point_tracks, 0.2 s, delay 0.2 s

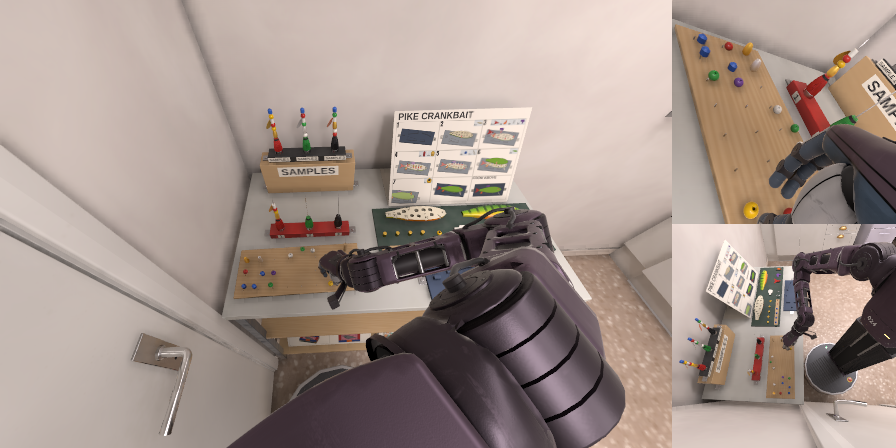R -12 140 658, 0 59 81, -63 -63 45, 20, tips 13 23 105, 20 56 105, 5 55 105, -9 34 55, -18 33 50. Base. Head -34 54. Camera 669, 0 -59 -81
0: (329.4, 254.1, 0.560)
1: (335.2, 281.7, 0.649)
2: (325.7, 270.7, 0.667)
3: (0.013, 0.023, 0.105)
4: (0.020, 0.056, 0.105)
5: (0.005, 0.055, 0.105)
6: (-0.009, 0.034, 0.055)
7: (-0.018, 0.033, 0.050)
base: (0.000, 0.000, 0.000)
head: (-0.592, 0.942)

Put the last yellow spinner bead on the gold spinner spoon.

0: (328.6, 257.9, 0.574)
1: (334.4, 284.4, 0.662)
2: (325.0, 273.5, 0.680)
3: (0.012, 0.022, 0.105)
4: (0.020, 0.056, 0.106)
5: (0.005, 0.056, 0.105)
